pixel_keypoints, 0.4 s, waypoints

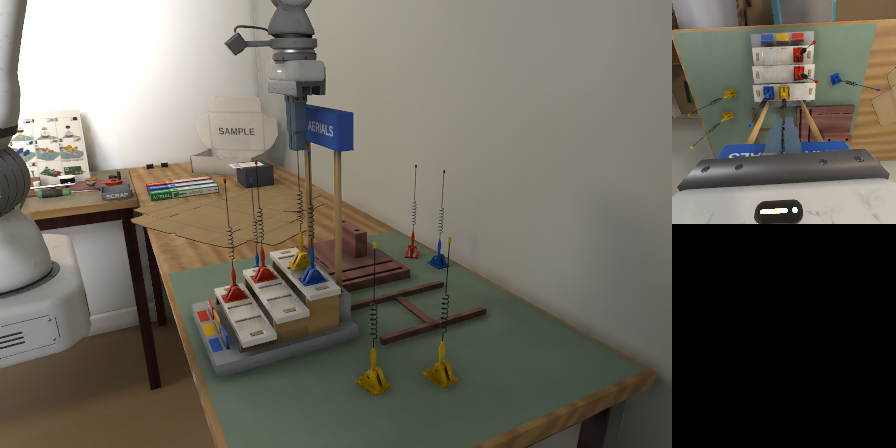R -61 -129 737, 1 95 32, -48 -28 83, 3. Base. Camera 431, -1 -95 -33

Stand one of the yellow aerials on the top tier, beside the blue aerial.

R459262503464383505459380500 B500500500
